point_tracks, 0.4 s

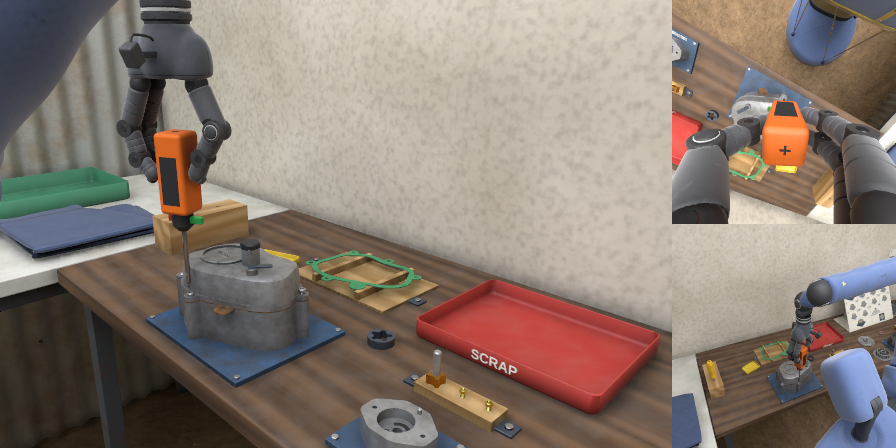R -207 -76 743, -1 95 31, -93 -12 34, 36, tips 0 -29 176, 15 30 178, -15 30 178. Camera 1238, 0 -95 -31
0: (169.9, 70.2, 0.706)
1: (195.6, 166.6, 0.734)
2: (159.8, 163.1, 0.753)
3: (0.000, -0.029, 0.176)
4: (0.015, 0.030, 0.178)
5: (-0.015, 0.030, 0.178)

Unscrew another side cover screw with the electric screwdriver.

0: (172.6, 77.0, 0.710)
1: (193.2, 172.2, 0.740)
2: (167.1, 169.5, 0.754)
3: (0.000, -0.009, 0.169)
4: (0.015, 0.013, 0.172)
5: (-0.015, 0.013, 0.172)
